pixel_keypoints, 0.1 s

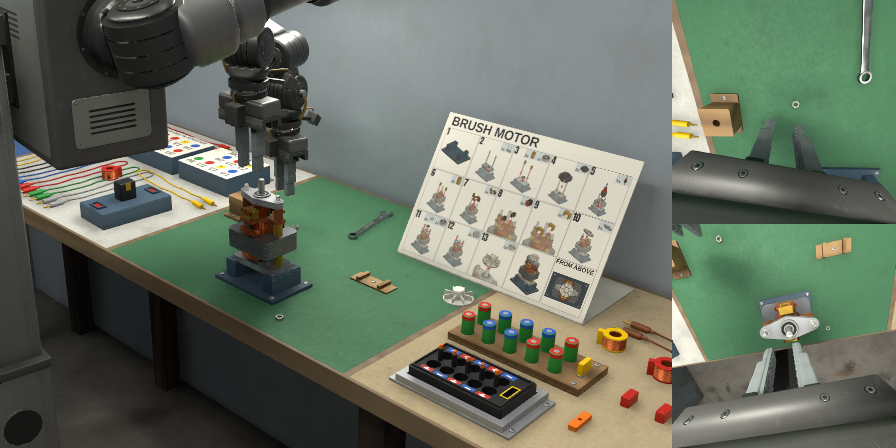R -152 -111 1654, -1 92 40, 75 27 -60, 25. L -107 -78 1955, -2 92 40, 55 34 -76, 26. Base. Camera 1678, 1 -92 -40

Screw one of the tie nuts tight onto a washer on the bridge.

R421331476413426476432435477 L456389504463474504451464504 B500500500
